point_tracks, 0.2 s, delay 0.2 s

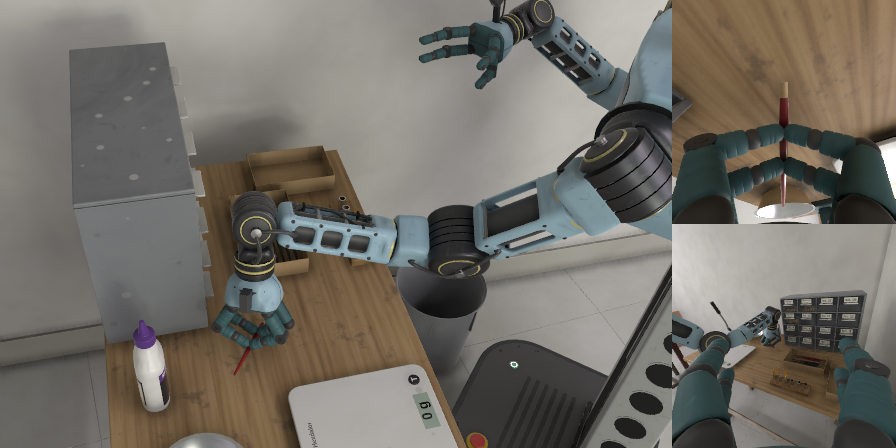R 209 -290 1290, -75 48 -46, -66 -47 58, 112, tips 19 -66 131, 19 66 131, -19 66 131, -19 -66 131. L -130 192 1143, -6 90 44, 98 15 -16, 0, tips 19 7 108, 19 -8 108, -19 -7 108, -19 7 108. Camera 957, 6 -72 -69
0: (496.0, 35.8, 1.345)
1: (481.4, 73.2, 1.251)
2: (425.3, 47.6, 1.328)
3: (0.019, -0.066, 0.131)
4: (0.019, 0.066, 0.131)
5: (-0.019, 0.066, 0.131)
6: (-0.019, -0.066, 0.131)
10: (253.3, 279.0, 1.090)
11: (258.7, 345.8, 1.142)
12: (246.5, 343.6, 1.145)
13: (0.019, 0.007, 0.108)
14: (0.019, -0.008, 0.108)
15: (-0.019, -0.007, 0.108)
16: (-0.019, 0.007, 0.108)

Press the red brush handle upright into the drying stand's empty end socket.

0: (496.1, 35.7, 1.345)
1: (481.4, 73.1, 1.252)
2: (425.3, 47.6, 1.328)
10: (284.6, 217.2, 1.170)
11: (270.1, 290.2, 1.174)
12: (259.1, 286.4, 1.180)
13: (0.019, 0.002, 0.104)
14: (0.019, 0.000, 0.102)
15: (-0.019, 0.000, 0.103)
16: (-0.019, 0.000, 0.103)
